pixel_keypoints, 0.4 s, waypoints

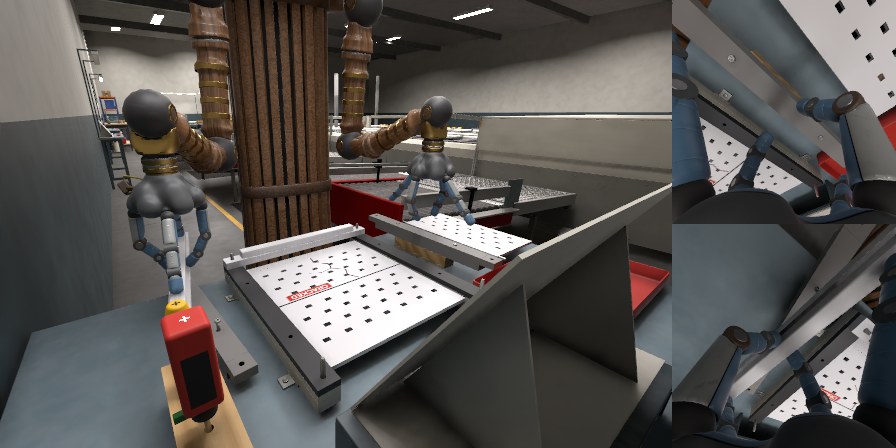R -321 74 643, 1 94 33, 91 -14 38, 17, tips 0 -19 179, 140 0 162, 0 18 179, -139 0 163. L 268 -33 934, 0 94 33, 82 -19 53, 53, tips 0 37 179, 144 0 160, 0 -36 179, -144 0 159. Base. Camera 420, 0 -94 -33

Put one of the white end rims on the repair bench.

R291493482297579483310575482t500523486i492500506m500466475r508500506 L592422500595479498581485503t500500500i503500498m500500500r498500498 B500500500
